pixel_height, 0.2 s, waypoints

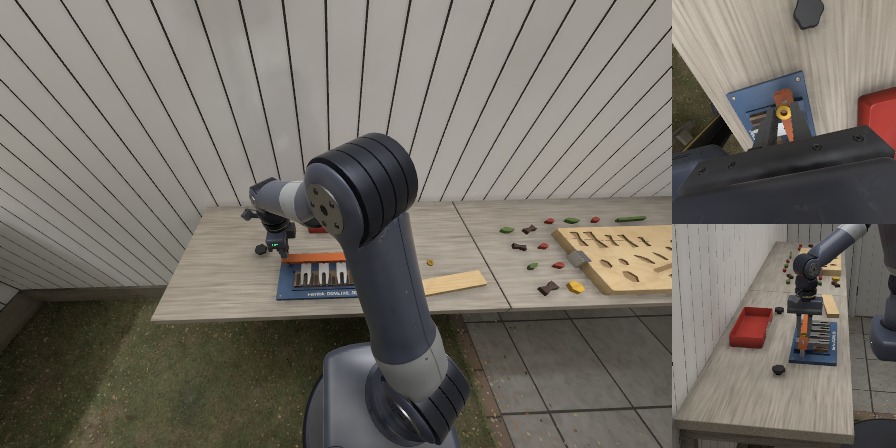R -157 570 398, 0 100 0, -4 0 100, 21. Base. Camera 673, 0 75 66, 100 0 0

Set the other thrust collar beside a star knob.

R279250103500500500480
